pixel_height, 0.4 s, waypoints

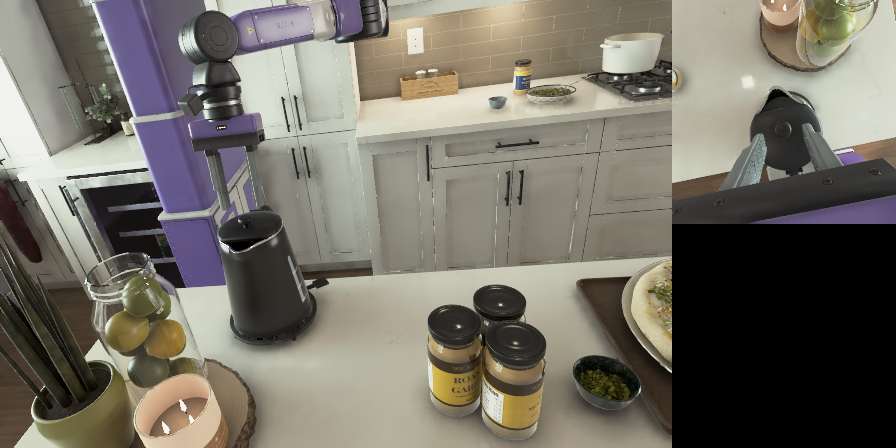R -209 298 673, -2 99 -17, -100 0 8, 50. Camera 571, -7 48 88, 99 14 0

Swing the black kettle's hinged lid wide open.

R243216243500500500500
